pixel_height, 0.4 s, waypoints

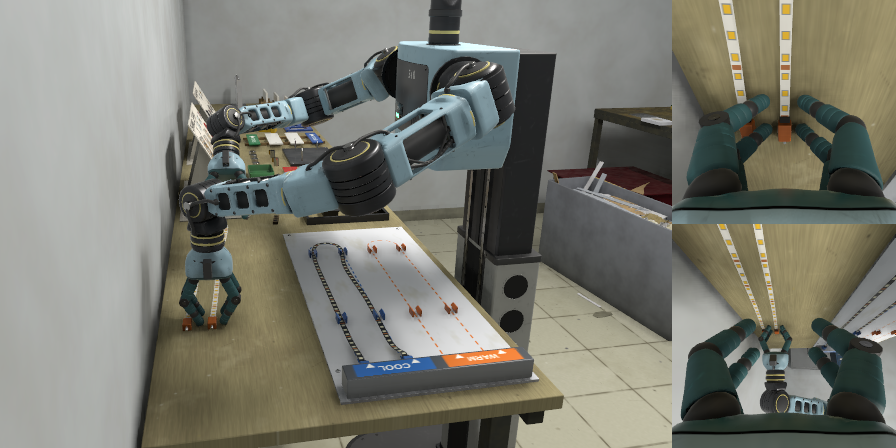R -233 415 1248, 9 77 -63, 99 0 15, 57, tips 18 -37 131, 19 36 131, -19 37 131, -19 -37 131. L -225 532 994, 0 100 0, 99 0 14, 28, tips 18 21 131, 19 -23 131, -19 -22 131, -19 22 131. Base. Camera 542, 0 33 94, 100 -1 0

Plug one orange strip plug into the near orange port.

R227210127500500500501t500500500i500500500m500500500r500500500 L211313008500500500472t500473489i500539481m500538481r500462481 B500500500
